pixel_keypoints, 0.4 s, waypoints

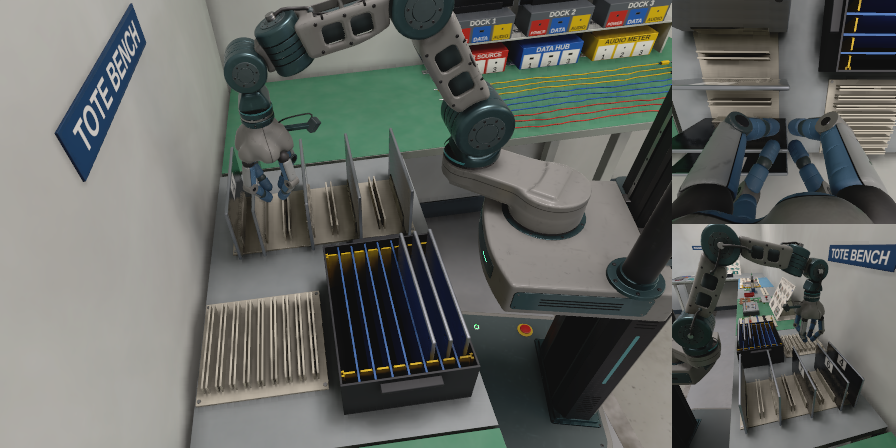R -124 -72 931, 9 71 70, -62 59 -52, 23, tips 0 -21 157, 21 0 157, 0 21 158, -21 0 158. Base. Camera 795, -7 -71 -70

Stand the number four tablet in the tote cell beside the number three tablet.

R376341588398404582382420581t500500500i500500500m500500500r500500500 B500500500
